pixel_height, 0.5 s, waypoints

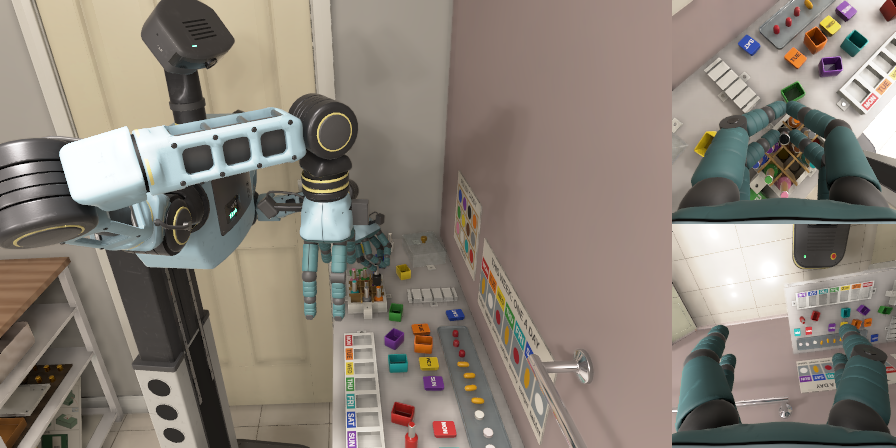R -25 375 546, 0 100 0, 15 0 99, 112, tips 19 -66 131, 19 66 131, -19 66 131, -19 -66 131. L 85 700 1087, 40 81 -42, -72 0 -70, 0, tips 18 9 130, 19 -5 130, -19 -12 131, -19 13 131. Base. Camera 831, -2 46 89, 100 5 0

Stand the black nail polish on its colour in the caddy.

R331280456 L380266119501499500500t500497499i500503498m500505498r500495498 B499500500
